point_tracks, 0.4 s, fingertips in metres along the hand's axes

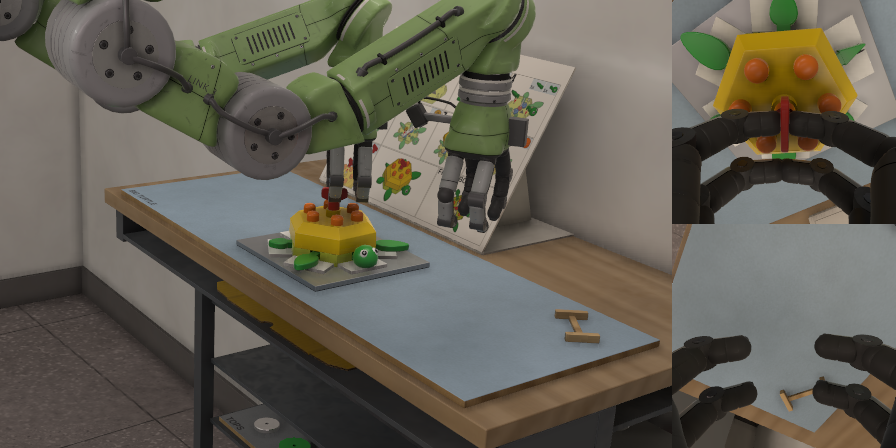R 161 1 1276, -5 95 31, 38 -27 88, 40, tips 19 -28 131, 18 28 131, -18 28 131, -18 -28 131. L 15 -32 1474, -5 95 31, -5 -32 95, 0, tips 19 8 130, 18 -8 130, -18 -6 129, -18 4 129. Base. Camera 522, 5 -95 -31
0: (480.4, 124.8, 1.239)
1: (464.1, 230.7, 1.250)
2: (477.7, 217.0, 1.303)
3 thumb: (0.019, -0.028, 0.131)
4 index: (0.018, 0.028, 0.131)
5 middle: (-0.018, 0.028, 0.131)
6 ring: (-0.018, -0.028, 0.131)
10: (350.3, 114.0, 1.436)
11: (345.2, 197.8, 1.483)
12: (346.1, 202.1, 1.464)
13 thumb: (0.019, 0.008, 0.130)
14 index: (0.018, -0.008, 0.130)
15 middle: (-0.018, -0.006, 0.129)
16 ring: (-0.018, 0.004, 0.129)
base: (0.000, 0.000, 0.000)

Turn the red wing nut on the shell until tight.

0: (480.1, 124.6, 1.239)
1: (463.9, 230.4, 1.250)
2: (477.5, 216.8, 1.303)
5 middle: (-0.018, 0.027, 0.131)
10: (345.6, 116.0, 1.422)
11: (346.3, 201.5, 1.466)
12: (334.9, 203.7, 1.454)
13 thumb: (0.019, -0.010, 0.115)
14 index: (0.018, 0.019, 0.108)
15 middle: (-0.018, 0.019, 0.108)
16 ring: (-0.018, -0.021, 0.108)
